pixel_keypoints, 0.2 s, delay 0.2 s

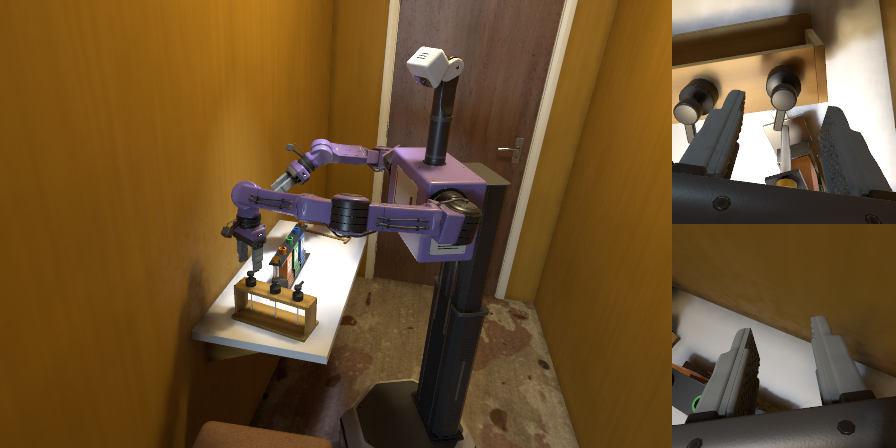R -212 -125 1646, -76 65 -2, -36 -41 84, 40. L -254 111 1350, -5 90 43, -73 -33 59, 56. Base. Camera 879, 5 -90 -43

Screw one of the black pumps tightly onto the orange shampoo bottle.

R466415500 L413511509406557508422572508 B500500500
